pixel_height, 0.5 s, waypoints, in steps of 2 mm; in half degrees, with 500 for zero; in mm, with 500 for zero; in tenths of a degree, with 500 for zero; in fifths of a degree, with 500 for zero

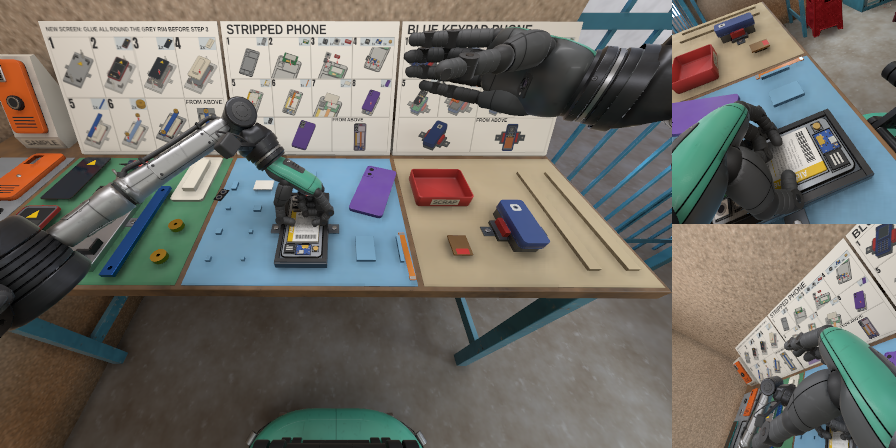R 99 83 299, -100 2 0, 1 10 100, 96, tips 15 -12 123, 21 106 124, 4 106 125, -13 107 122, -28 104 102. L -63 378 311, -1 92 -39, -100 0 2, 18, tips 17 -24 106, 17 -69 107, 6 -44 75, -10 -40 66, -21 -39 60. Base. Head 0 38. Camera 1221, 0 76 65, 100 0 0

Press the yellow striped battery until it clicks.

R430055568 L303230415500500500501t500500500i499500502m500499500r500500500l501500500 B500500500
